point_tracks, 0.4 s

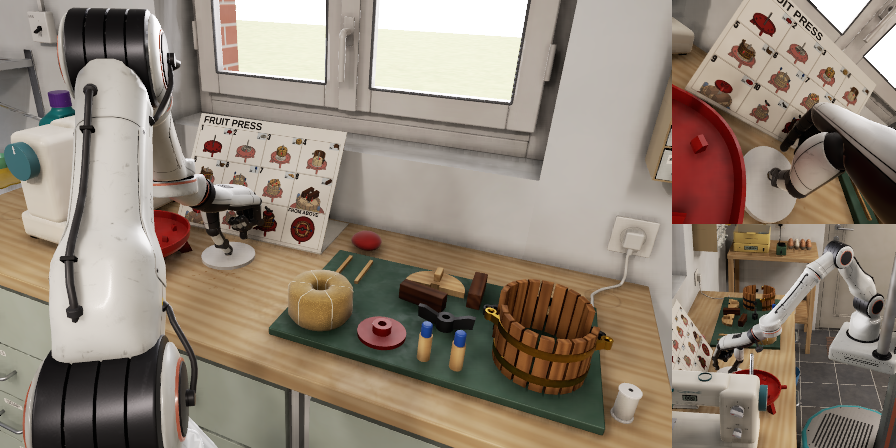R -238 37 1196, 8 79 60, 49 -56 67, 20, tips 22 37 176, 22 96 178, 8 62 106, -14 57 94, -30 55 84. Base. Camera 582, 3 -91 -42
0: (223.5, 196.9, 1.124)
1: (229.1, 243.8, 1.183)
2: (239.7, 233.8, 1.210)
3: (0.022, 0.037, 0.176)
4: (0.022, 0.096, 0.178)
5: (0.008, 0.062, 0.106)
6: (-0.014, 0.057, 0.094)
7: (-0.030, 0.055, 0.084)
base: (0.000, 0.000, 0.000)

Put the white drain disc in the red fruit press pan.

0: (213.9, 206.8, 1.077)
1: (220.2, 255.7, 1.134)
2: (233.7, 244.6, 1.161)
3: (0.022, 0.034, 0.177)
4: (0.021, 0.097, 0.178)
5: (0.008, 0.062, 0.105)
